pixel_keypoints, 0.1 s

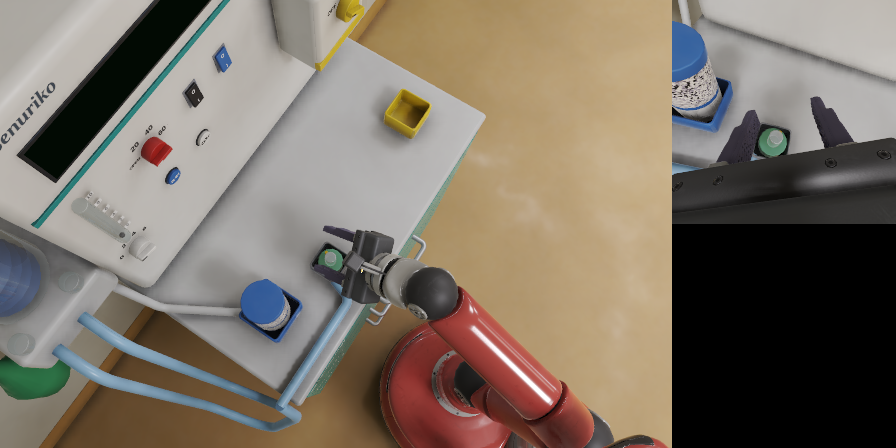R -15 45 954, -69 -25 67, 23 -97 -13, 60. Camera 1917, -1 -28 -96

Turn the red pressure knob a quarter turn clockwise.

R535563489480560495481493470
